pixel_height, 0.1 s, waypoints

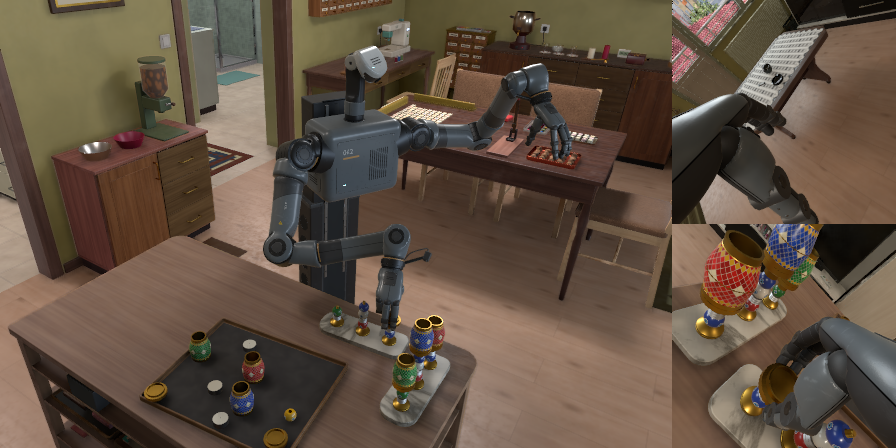R 168 922 1129, 0 100 0, -26 0 -96, 46, tips 16 15 123, 26 77 125, 6 78 124, -14 43 56. L 653 575 1534, 0 100 0, -49 0 87, 96, tips 17 13 122, 29 -106 123, 6 -107 125, -18 -107 121. Camera 1020, 1 49 87, 100 -2 0

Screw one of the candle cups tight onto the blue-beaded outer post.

R391316102501495499488t499499500i500501500m500501500r500500500 L542147445500500500500
